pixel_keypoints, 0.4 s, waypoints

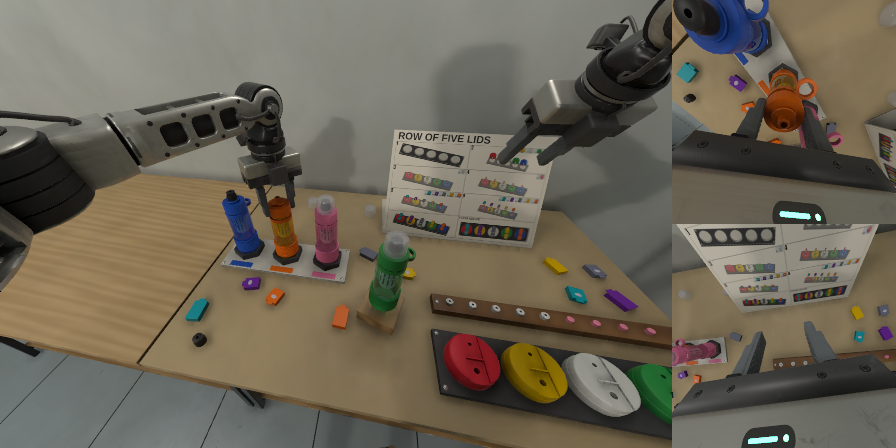R 323 -115 380, 4 34 94, 100 5 -6, 55. L -130 -41 510, 0 77 64, 83 -36 43, 49. Base. Head -5 40. Camera 1268, 0 -77 -64

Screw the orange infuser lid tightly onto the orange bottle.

R763304501 L434399504454478461432470548 B500500500
